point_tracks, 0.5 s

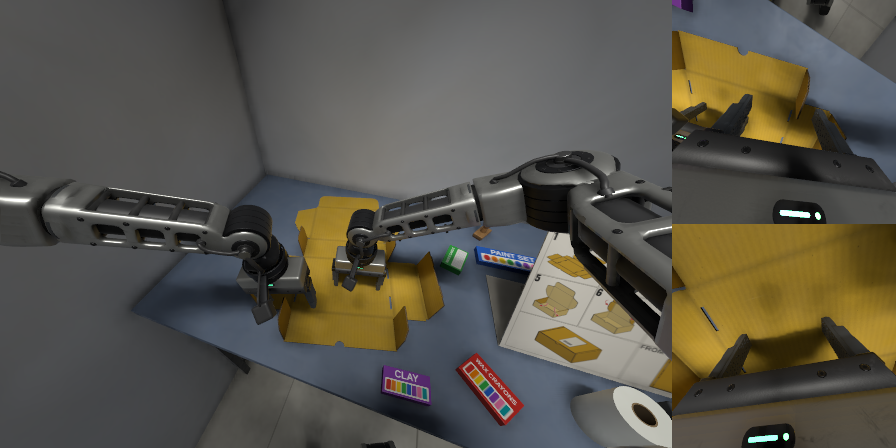R 56 156 594, 0 71 71, -99 -8 9, 99. L -94 159 461, 14 71 69, -99 6 14, 84. Base. Head -4 45. Camera 543, 0 -71 -70
0: (359.5, 254.3, 0.509)
1: (378.8, 284.3, 0.589)
2: (333.8, 279.5, 0.599)
10: (269.3, 266.9, 0.378)
11: (265.5, 300.4, 0.469)
12: (314.0, 300.1, 0.454)
base: (0.000, 0.000, 0.000)
head: (-0.071, 0.779)

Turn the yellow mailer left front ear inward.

0: (359.3, 257.0, 0.514)
1: (378.5, 286.6, 0.593)
2: (333.6, 281.7, 0.603)
10: (264.3, 266.6, 0.371)
11: (260.1, 307.2, 0.451)
12: (310.0, 291.1, 0.461)
base: (0.000, 0.000, -0.001)
